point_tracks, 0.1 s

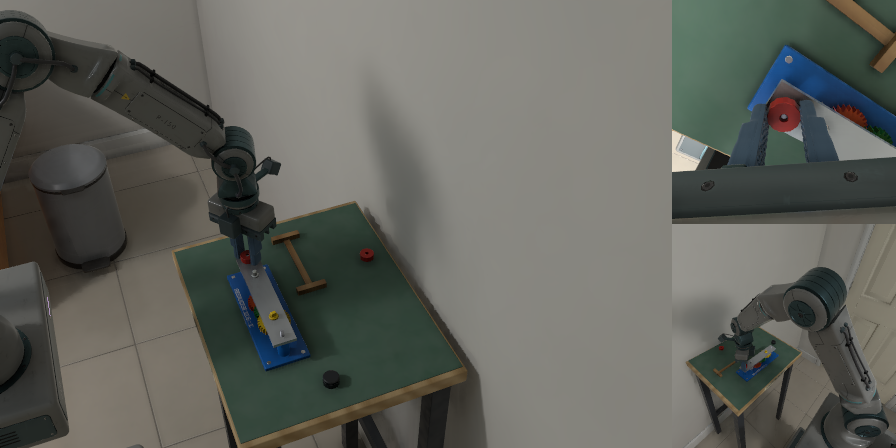R -159 54 1377, 3 75 66, 86 32 -40, 25. Base. Camera 1014, -2 -75 -66
0: (239.2, 201.9, 1.298)
1: (236.4, 248.8, 1.387)
2: (256.8, 257.4, 1.368)
base: (0.000, 0.000, 0.000)

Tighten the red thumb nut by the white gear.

0: (238.8, 202.6, 1.298)
1: (242.8, 250.5, 1.384)
2: (249.0, 256.6, 1.372)
